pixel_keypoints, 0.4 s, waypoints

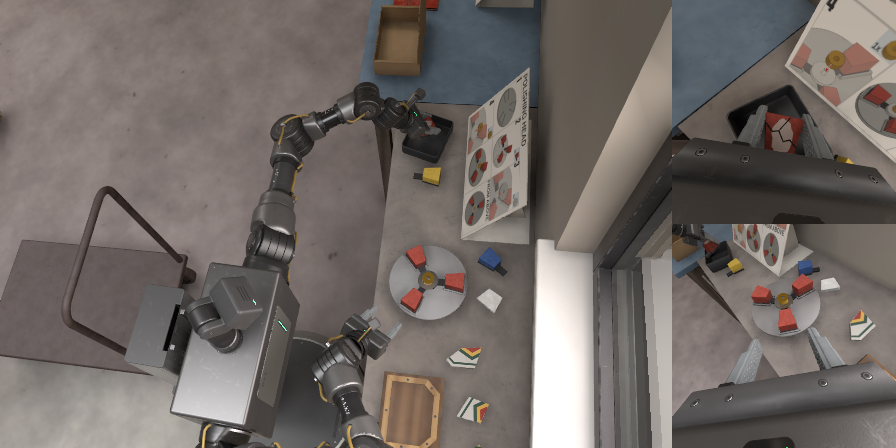R 124 241 1649, 55 -33 77, 78 52 -34, 64. L 291 -304 1985, 70 2 71, 40 81 -42, 46. Camera 1799, -13 -40 -91

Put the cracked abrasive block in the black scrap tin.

R523673500 L570355521598373521589353519
